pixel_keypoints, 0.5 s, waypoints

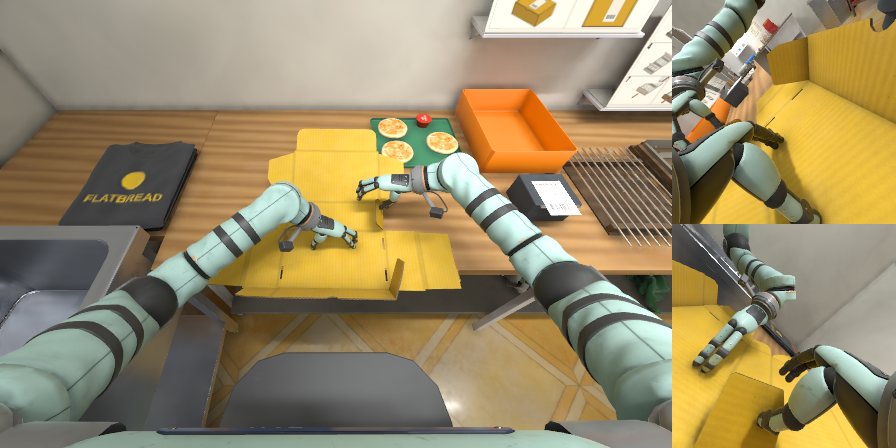R 89 -58 678, -43 44 79, -88 -40 -26, 51, tips 13 7 104, 18 71 105, 4 71 105. L -5 56 683, 4 56 83, -100 8 -1, 81, tips 13 13 102, 18 -89 104, 3 -90 105. Base. Head 0 52. Camera 1427, 0 -57 -82

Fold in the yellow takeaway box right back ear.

R534427544529477535506466552t501502500i500500500m500500500 L494495517478537514515532514t499492502i500500500m500504502
